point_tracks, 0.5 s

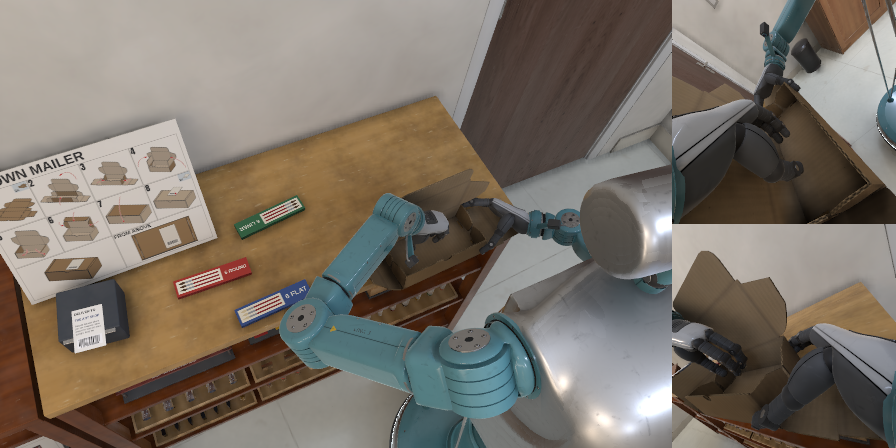R 313 10 1313, -88 47 -1, -43 -80 43, 96, tips 15 -15 121, 21 110 122, 4 109 123. L 198 40 1265, -8 44 90, -89 38 -26, 43, tips 15 -18 124, 21 -76 125, 5 -77 125. Base. Camera 1964, 3 -50 -87
0: (513.2, 203.4, 1.314)
1: (481.6, 247.5, 1.289)
2: (455.4, 208.0, 1.338)
3: (0.015, -0.015, 0.121)
4: (0.021, 0.110, 0.122)
5: (0.004, 0.109, 0.123)
10: (435.1, 217.0, 1.157)
11: (410.7, 246.1, 1.256)
12: (434.4, 235.2, 1.273)
13: (0.015, -0.018, 0.124)
14: (0.021, -0.076, 0.125)
15: (0.005, -0.077, 0.125)
base: (0.000, 0.000, 0.000)

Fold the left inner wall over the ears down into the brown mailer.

0: (513.1, 203.6, 1.315)
1: (481.5, 247.7, 1.289)
2: (455.4, 208.2, 1.339)
3: (0.015, -0.019, 0.118)
4: (0.021, 0.108, 0.122)
5: (0.004, 0.110, 0.123)
10: (404.5, 211.3, 1.070)
11: (382.6, 245.1, 1.170)
12: (412.6, 231.1, 1.185)
13: (0.015, -0.012, 0.124)
14: (0.021, -0.080, 0.125)
15: (0.005, -0.080, 0.125)
